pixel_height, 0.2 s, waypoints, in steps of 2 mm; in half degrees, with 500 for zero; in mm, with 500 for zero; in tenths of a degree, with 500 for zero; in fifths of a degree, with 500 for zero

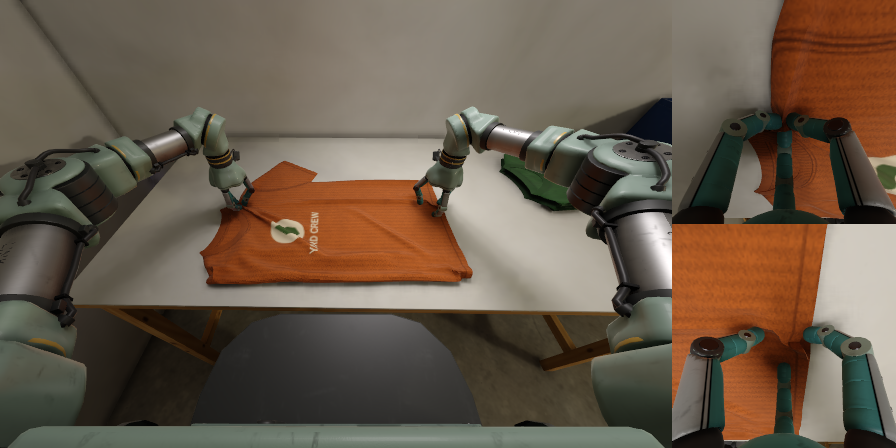R 295 483 511, 0 100 0, 86 0 -51, 52, tips 0 -34 147, 29 17 147, -29 17 146. L -297 485 515, 0 100 0, 87 0 49, 3, tips 0 11 144, 8 -5 143, -8 -4 143. Base. Head 0 48. Camera 1299, 0 75 67, 100 0 0

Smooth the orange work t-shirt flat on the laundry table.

R431205405500500500484t500508498i490495497m509495497 L239203407500499500505t500483490i479512485m520511485 B500500500 E500500
